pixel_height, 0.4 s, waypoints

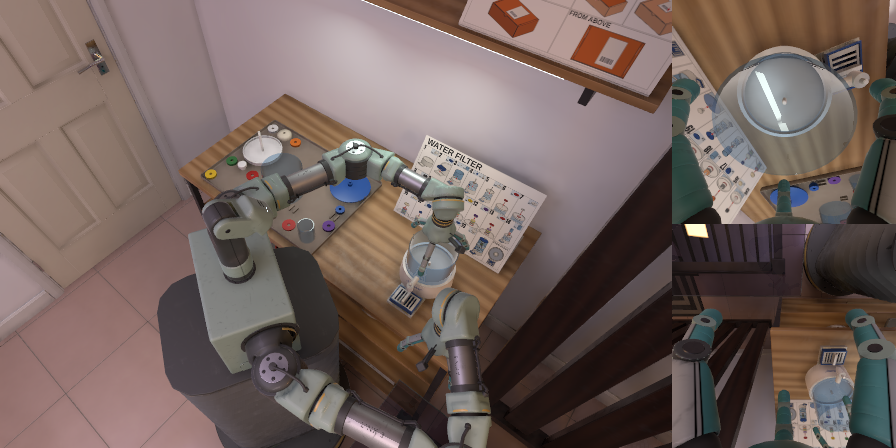R 223 1030 363, 0 100 0, -35 0 94, 142, tips 0 -82 147, 71 41 147, -71 41 147. L 278 1114 712, 0 100 0, -49 0 -87, 142, tips 0 99 136, 85 -49 136, -85 -49 136. Base. Camera 1268, -1 81 59, 100 2 0

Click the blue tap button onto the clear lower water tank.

R434352238500500500495t500505500i495497500m505497500 L426234202500491500500t500486509i490506508m512507509 B500500500
